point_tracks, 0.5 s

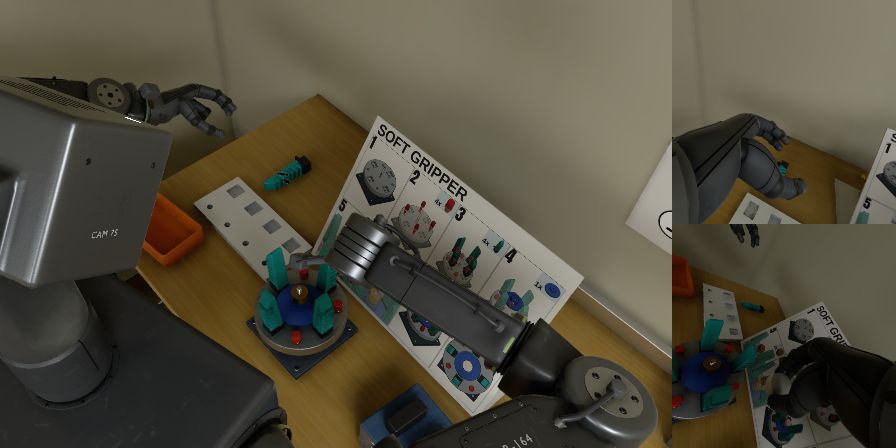R 29 63 943, 0 62 78, 13 -78 62, 23, tips 12 20 104, 20 56 106, 5 57 105, -8 35 48, -18 35 43. L -193 -178 1111, 81 47 36, -17 77 -62, 47, tips 13 -10 104, 20 -69 106, 5 -69 105, -8 -34 55, -18 -33 50. Base. Camera 998, 0 -62 -78
0: (357.9, 214.4, 0.849)
1: (353.6, 278.9, 0.929)
2: (356.9, 254.7, 0.956)
3: (0.012, 0.020, 0.104)
4: (0.020, 0.056, 0.106)
5: (0.005, 0.057, 0.105)
6: (-0.008, 0.035, 0.048)
7: (-0.018, 0.035, 0.043)
10: (159.0, 80.9, 1.068)
11: (216.8, 132.5, 1.091)
12: (227.6, 106.5, 1.132)
13: (0.013, -0.010, 0.104)
14: (0.020, -0.069, 0.106)
15: (0.005, -0.069, 0.105)
16: (-0.008, -0.034, 0.055)
17: (-0.018, -0.033, 0.050)
base: (0.000, 0.000, 0.000)

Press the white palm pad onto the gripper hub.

0: (291.6, 215.4, 0.895)
1: (294.3, 273.0, 0.980)
2: (296.3, 257.9, 0.998)
3: (0.014, 0.042, 0.097)
4: (0.018, 0.044, 0.102)
5: (0.005, 0.047, 0.102)
10: (158.7, 80.9, 1.069)
11: (216.5, 132.4, 1.091)
12: (227.3, 106.5, 1.132)
16: (-0.008, -0.034, 0.056)
